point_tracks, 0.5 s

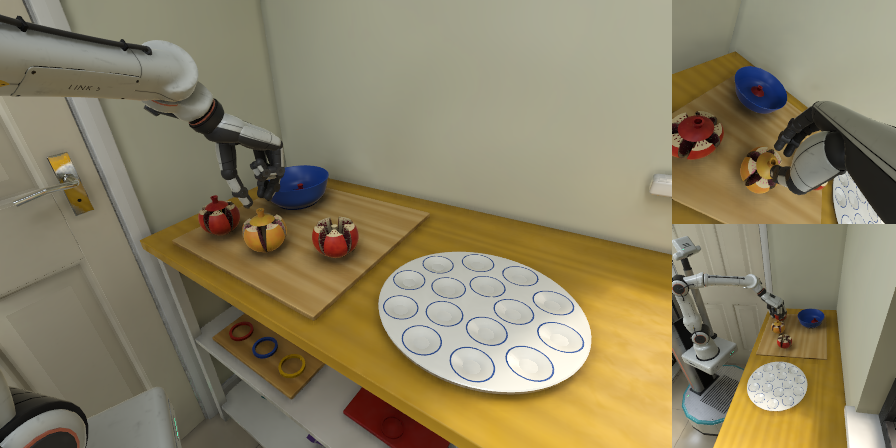R -175 -64 769, 9 87 48, 63 -42 65, 26, tips 21 43 177, 34 91 179, 9 90 178, -14 57 94, -30 55 84. Base. Camera 452, -9 -87 -48
0: (243.2, 139.5, 0.711)
1: (246.5, 197.7, 0.753)
2: (263.0, 190.0, 0.784)
3: (0.021, 0.043, 0.177)
4: (0.034, 0.091, 0.179)
5: (0.009, 0.090, 0.178)
6: (-0.014, 0.057, 0.094)
7: (-0.030, 0.055, 0.084)
base: (0.000, 0.000, 0.000)

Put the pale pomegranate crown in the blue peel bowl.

0: (246.7, 153.6, 0.727)
1: (251.9, 208.7, 0.773)
2: (263.7, 202.8, 0.795)
3: (0.021, 0.051, 0.177)
4: (0.034, 0.084, 0.178)
5: (0.009, 0.082, 0.178)
6: (-0.014, 0.056, 0.093)
